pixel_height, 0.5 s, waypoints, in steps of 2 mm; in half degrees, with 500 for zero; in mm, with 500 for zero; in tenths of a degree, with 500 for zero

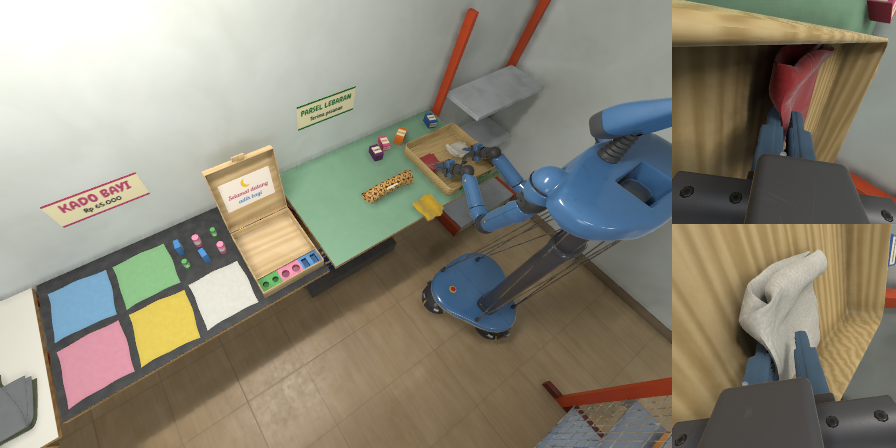R 885 1434 1493, -33 64 69, -28 -76 58, 22. L 683 1435 1361, -44 57 69, -30 -82 49, 8. Base. Camera 2323, 4 84 54, 100 -5 0

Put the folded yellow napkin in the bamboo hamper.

R465151446500500500488 L437166445500499500502 B500500500
